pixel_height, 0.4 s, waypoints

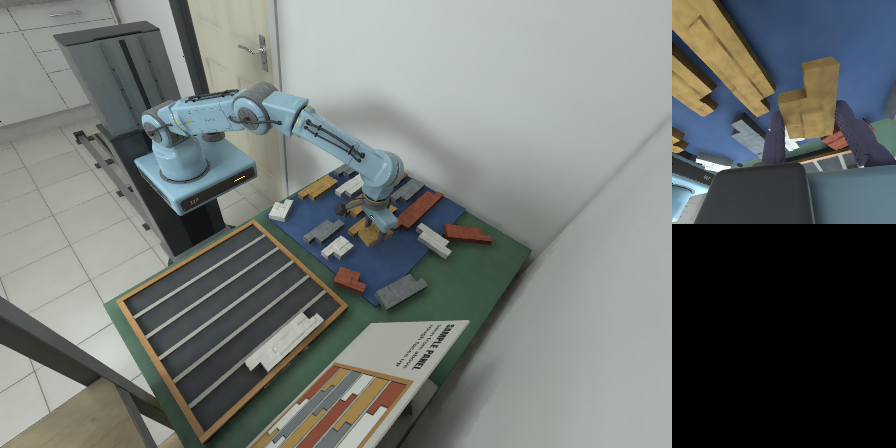R 135 619 561, 0 100 0, 51 0 -86, 49. Camera 700, 5 74 67, 100 -7 0

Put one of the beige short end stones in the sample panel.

R345226087500575500490
